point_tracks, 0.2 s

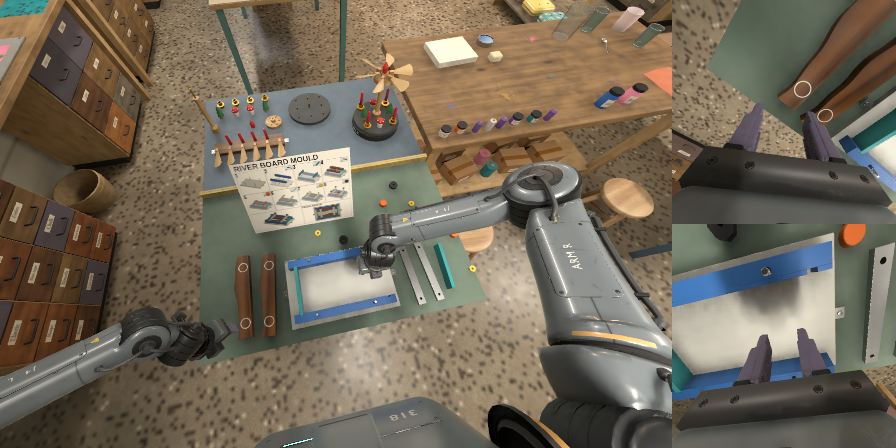R 115 158 781, 0 39 92, 98 -16 7, 36. L -335 339 676, 0 39 92, 75 -61 26, 54. Base. Head -12 67. Camera 1707, 0 -39 -92
0: (373.3, 260.2, 0.670)
1: (360.0, 269.7, 0.779)
2: (375.8, 266.9, 0.783)
10: (202.0, 338.8, 0.565)
11: (234.4, 326.4, 0.685)
12: (213.0, 344.6, 0.666)
base: (0.000, 0.000, 0.000)
head: (-0.202, 1.170)

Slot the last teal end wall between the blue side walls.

0: (390.8, 256.5, 0.673)
1: (375.1, 266.6, 0.781)
2: (390.8, 263.9, 0.785)
10: (202.2, 338.7, 0.565)
11: (234.5, 326.4, 0.685)
12: (213.2, 344.6, 0.666)
